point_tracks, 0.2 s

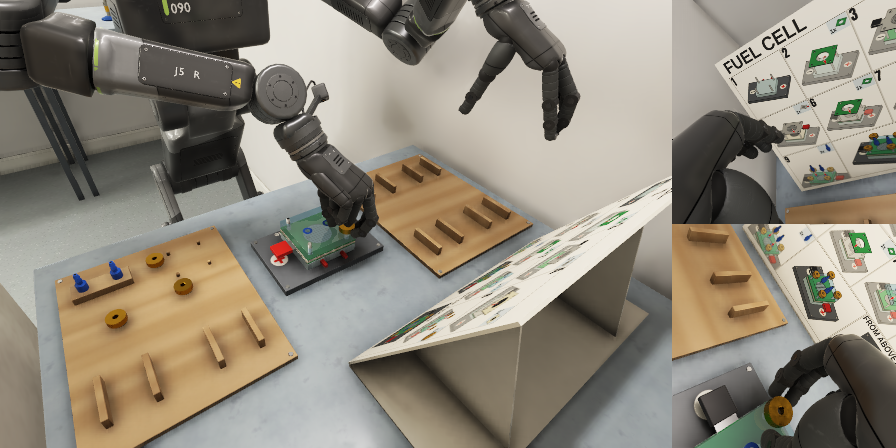R 15 -1 609, -3 77 64, 92 28 -29, 26, tips 14 26 124, 25 67 125, 6 68 126, -10 43 56, -22 42 51. L 235 -146 515, -3 77 64, -80 -40 44, 96, tips 15 12 123, 21 -106 124, 4 -106 125, -13 -107 122, -28 -105 102. Base. Camera 446, 3 -77 -64
0: (348.3, 157.1, 0.532)
1: (331.0, 218.4, 0.615)
2: (357.6, 226.4, 0.602)
3: (0.014, 0.026, 0.124)
4: (0.025, 0.067, 0.125)
5: (0.006, 0.068, 0.126)
6: (-0.010, 0.043, 0.056)
7: (-0.022, 0.042, 0.051)
10: (540.4, 18.7, 0.439)
11: (466.2, 105.3, 0.541)
12: (551.6, 128.8, 0.490)
13: (0.015, 0.012, 0.123)
14: (0.021, -0.106, 0.124)
15: (0.004, -0.106, 0.125)
16: (-0.013, -0.107, 0.122)
17: (-0.028, -0.105, 0.102)
base: (0.000, 0.000, 0.000)

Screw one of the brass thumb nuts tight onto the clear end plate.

0: (348.9, 156.6, 0.530)
1: (330.7, 220.4, 0.609)
2: (359.4, 223.5, 0.605)
5: (0.006, 0.067, 0.126)
6: (-0.010, 0.042, 0.057)
7: (-0.021, 0.041, 0.051)
10: (540.4, 18.6, 0.439)
11: (466.3, 105.3, 0.541)
12: (551.7, 128.7, 0.490)
16: (-0.013, -0.106, 0.122)
